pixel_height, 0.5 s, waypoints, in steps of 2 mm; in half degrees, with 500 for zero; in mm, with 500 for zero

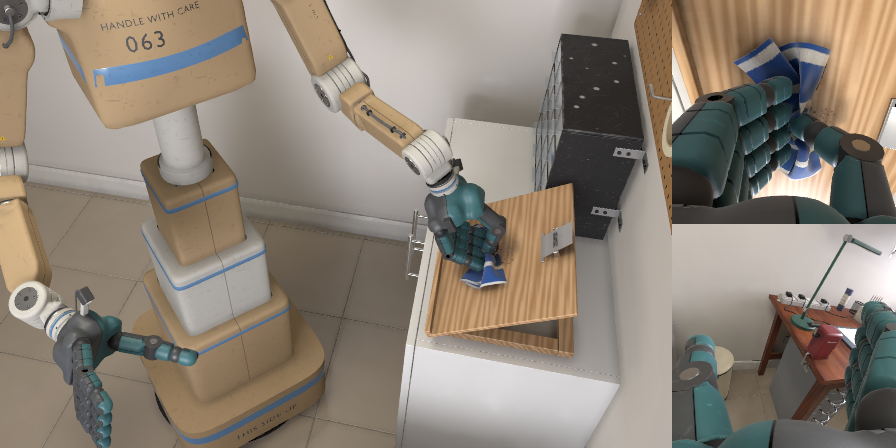R -329 947 560, 82 9 -57, -52 -29 -80, 156, tips 0 -96 181, 43 93 184, 14 93 184, -14 93 184, -43 93 184. L 290 1012 926, 48 87 -9, 85 -49 -20, 0, tips 0 20 178, 43 -2 183, 14 -2 183, -14 -2 183, -43 -2 183. Camera 1920, -1 71 70, 100 1 0

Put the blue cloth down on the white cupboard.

R143385486500500500500 L486245458500500500501t500478490i500510496m500510496r500510496l500508496
